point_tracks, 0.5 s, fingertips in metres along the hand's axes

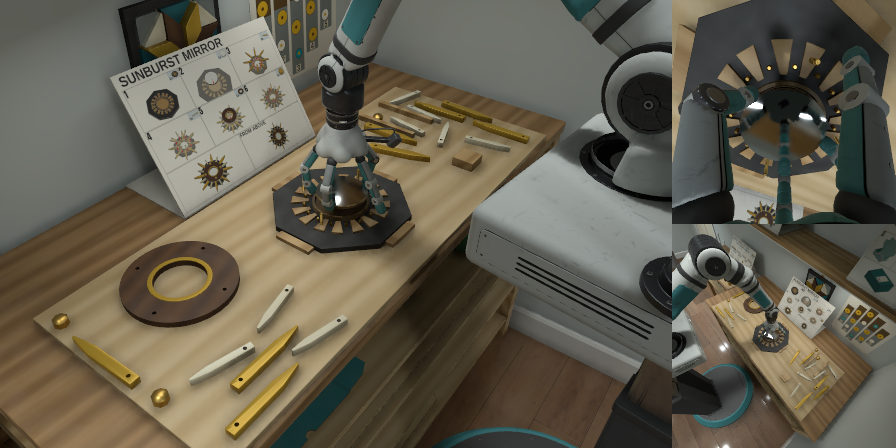R 10 -70 1190, -1 78 62, -86 31 -40, 97, tips 0 -58 146, 96 -31 142, 33 45 146, -32 45 147, -94 -30 144. Base. Camera 743, 1 -78 -62
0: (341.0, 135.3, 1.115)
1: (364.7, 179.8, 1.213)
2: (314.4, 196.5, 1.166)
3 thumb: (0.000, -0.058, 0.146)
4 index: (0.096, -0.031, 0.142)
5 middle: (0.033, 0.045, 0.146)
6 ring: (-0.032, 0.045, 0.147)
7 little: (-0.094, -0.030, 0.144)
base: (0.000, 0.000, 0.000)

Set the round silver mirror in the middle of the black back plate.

0: (339.2, 141.3, 1.121)
1: (360.5, 185.9, 1.216)
2: (316.8, 200.9, 1.176)
3 thumb: (0.000, -0.045, 0.144)
5 middle: (0.025, 0.035, 0.145)
6 ring: (-0.024, 0.036, 0.145)
